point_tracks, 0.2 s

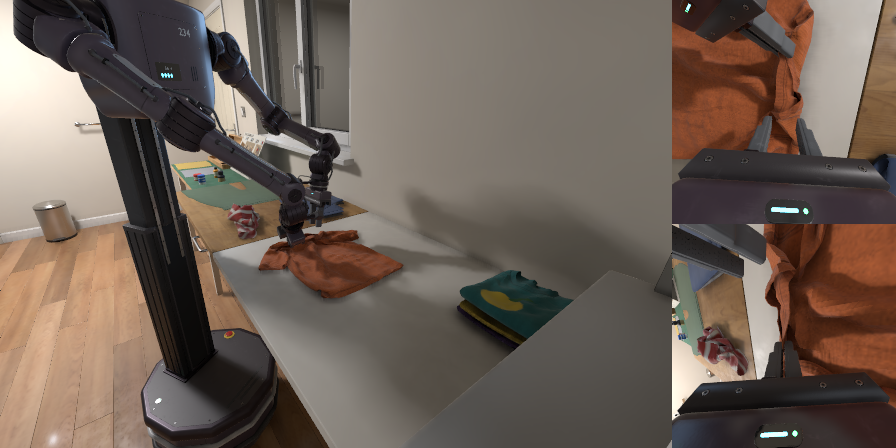R -158 56 1052, -17 44 88, 43 84 -33, 3. L -74 -7 1101, -10 96 25, -55 -26 79, 34. Base. Camera 1305, -1 -92 -39
0: (291.1, 224.2, 0.946)
1: (288.3, 236.4, 1.056)
2: (290.8, 242.1, 1.048)
10: (317.4, 188.4, 1.072)
11: (310.9, 219.3, 1.123)
12: (318.4, 223.1, 1.080)
base: (0.000, 0.000, 0.000)

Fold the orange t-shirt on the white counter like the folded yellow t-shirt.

0: (288.9, 217.4, 0.947)
1: (287.3, 232.8, 1.054)
2: (290.1, 238.4, 1.044)
10: (318.6, 191.3, 1.068)
11: (311.8, 221.9, 1.120)
12: (319.4, 226.0, 1.077)
